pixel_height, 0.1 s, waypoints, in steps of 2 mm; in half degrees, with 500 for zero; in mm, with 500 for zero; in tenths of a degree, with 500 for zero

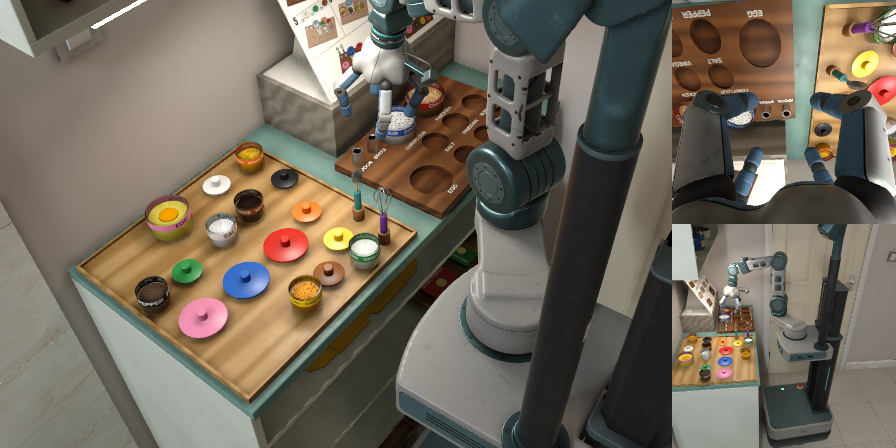R 17 838 1106, -13 99 10, -99 -12 -5, 96, tips 0 -58 158, 58 0 157, 0 57 157, -57 0 157. Base. Camera 1838, -5 72 70, 100 7 0

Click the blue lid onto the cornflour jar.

R335147498499500499501i501500500m500501500r499500500 B500500500
